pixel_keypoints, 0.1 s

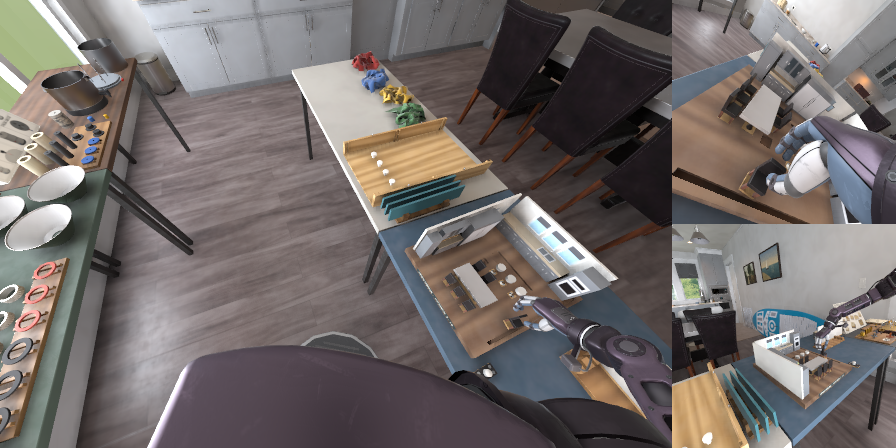R 502 245 599, -1 47 88, -20 -86 46, 25, tips 13 20 104, 20 58 105, 5 58 105, -8 34 55, -18 33 50. Base. Head 10 58. Camera 733, 0 -53 -85

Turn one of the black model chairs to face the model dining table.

R722627521686647521679626514t501507499i500497499m500497499r500500499l500500499 B500500500 E499500
